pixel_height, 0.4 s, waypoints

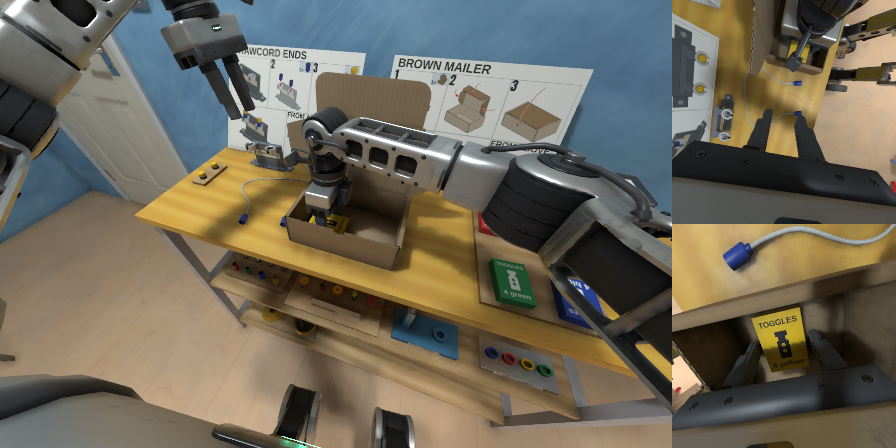R -15 374 355, 0 100 0, 34 0 94, 68. L -171 157 434, 23 97 -8, -33 0 -94, 32. Base. Head 12 47. Camera 395, 0 73 68, 100 0 0

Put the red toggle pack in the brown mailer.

R333198093500502500500 B500500500
